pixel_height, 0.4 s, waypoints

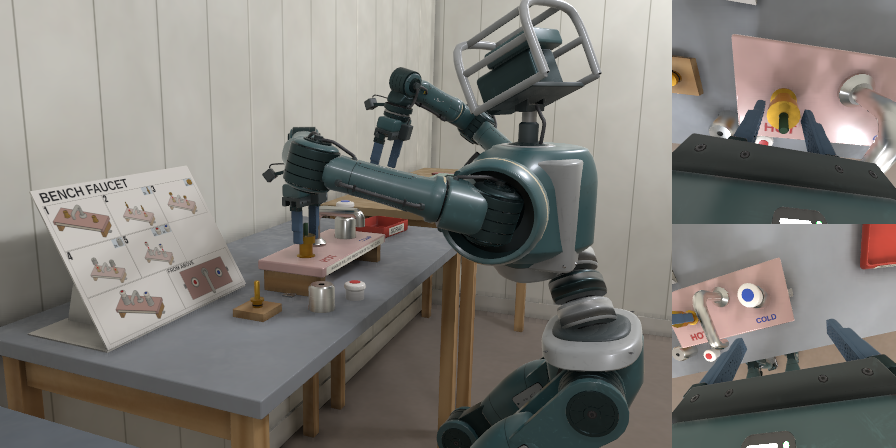R 117 185 1611, -24 96 12, 45 0 89, 110. L -67 318 1403, 1 100 0, 52 -1 86, 50. Base. Camera 434, 0 20 98, 100 0 0

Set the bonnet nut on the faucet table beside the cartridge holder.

R382164249 L305235116500511500459 B500500500
